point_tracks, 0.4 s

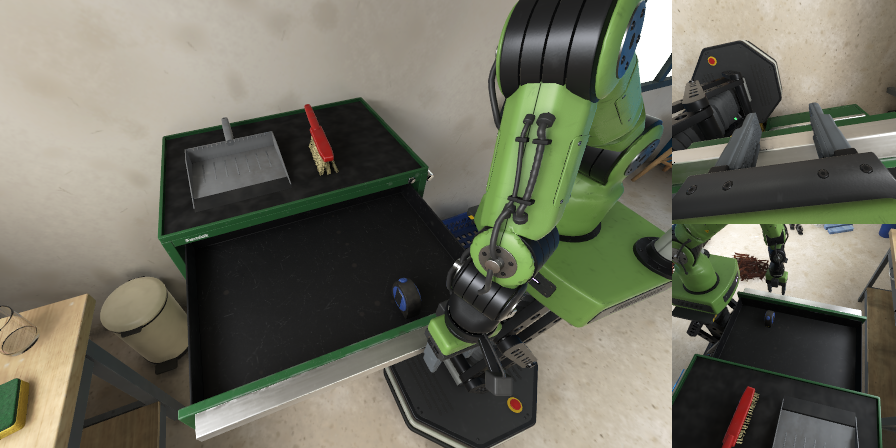R 196 229 551, 4 69 73, -94 27 -21, 58. Camera 1477, -4 -69 -72
0: (465.2, 322.3, 0.463)
1: (466.0, 345.6, 0.559)
2: (427.4, 361.6, 0.542)

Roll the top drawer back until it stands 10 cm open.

0: (451.8, 303.5, 0.485)
1: (454.7, 329.1, 0.580)
2: (417.3, 344.0, 0.564)
